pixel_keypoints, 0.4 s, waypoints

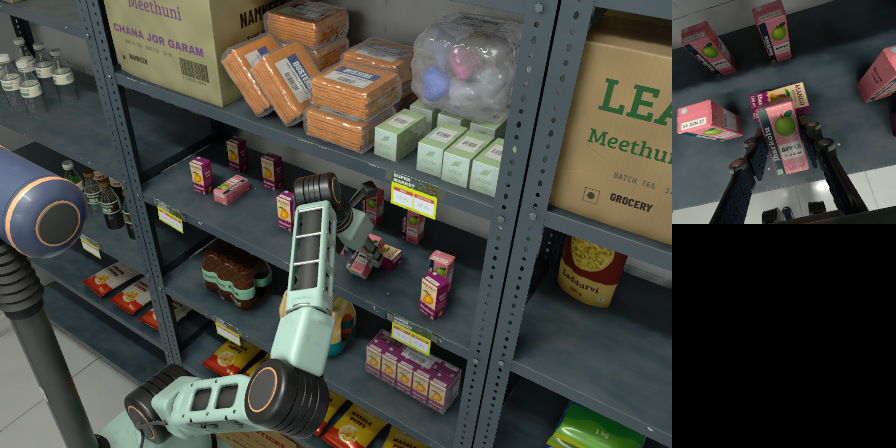R 60 62 1304, 33 40 86, 82 34 -47, 41. Base. Camera 2021, -1 -80 -59

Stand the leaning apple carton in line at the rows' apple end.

R512517485521531488543545491 B500500500
